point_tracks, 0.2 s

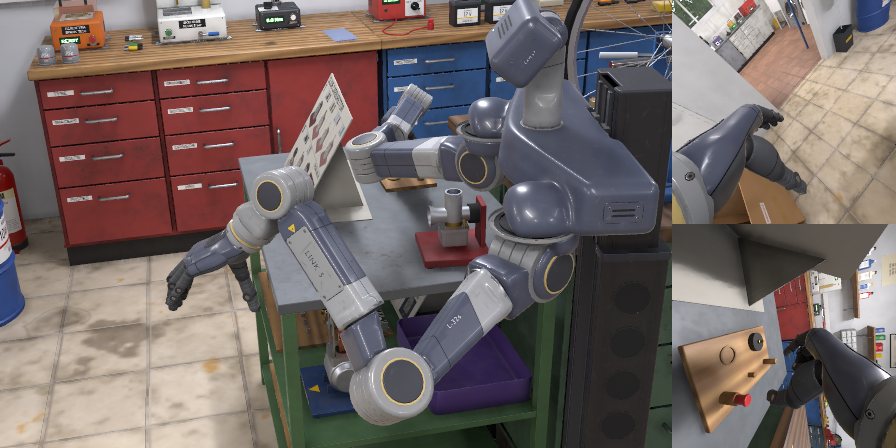R 183 -224 2323, 39 51 77, -69 -39 60, 42, tips 15 8 124, 15 86 125, 7 43 74, -10 40 66, -22 39 60. L -182 116 1330, -1 87 49, 98 11 -18, 96, tips 15 12 123, 21 -106 124, 4 -106 125, -13 -107 122, -28 -104 102. Base. Camera 900, -4 -91 -42
0: (388.1, 112.1, 2.230)
1: (411.9, 143.1, 2.304)
2: (394.9, 135.4, 2.342)
3: (0.015, 0.008, 0.124)
4: (0.015, 0.086, 0.125)
5: (0.007, 0.043, 0.074)
6: (-0.010, 0.040, 0.066)
7: (-0.022, 0.039, 0.060)
10: (211.0, 231.2, 1.270)
11: (252.4, 303.8, 1.320)
12: (180.1, 294.4, 1.340)
13: (0.015, 0.012, 0.123)
14: (0.021, -0.106, 0.124)
15: (0.004, -0.106, 0.125)
16: (-0.013, -0.107, 0.122)
17: (-0.028, -0.104, 0.102)
base: (0.000, 0.000, 0.000)

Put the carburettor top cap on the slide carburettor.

0: (376.3, 118.0, 2.273)
1: (401.5, 143.7, 2.354)
2: (382.7, 138.8, 2.386)
6: (-0.010, 0.040, 0.065)
10: (210.9, 231.3, 1.271)
11: (252.4, 303.9, 1.320)
12: (180.1, 294.5, 1.340)
